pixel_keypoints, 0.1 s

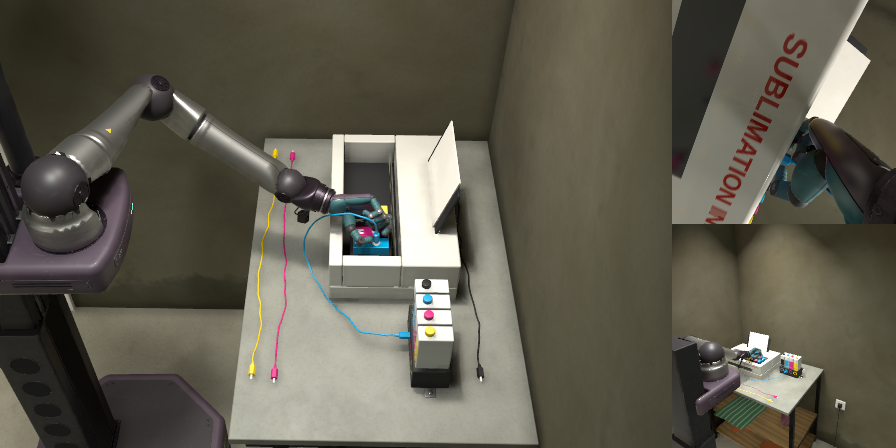R 98 35 1751, 54 77 -35, 83 -41 38, 13, tips 17 27 106, 17 67 108, 6 44 74, -10 40 66, -21 39 59. Base. Camera 1448, 0 -69 -73

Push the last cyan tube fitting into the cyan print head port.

R514461500538526501548519499t500505500i501495500m500500499l500500500
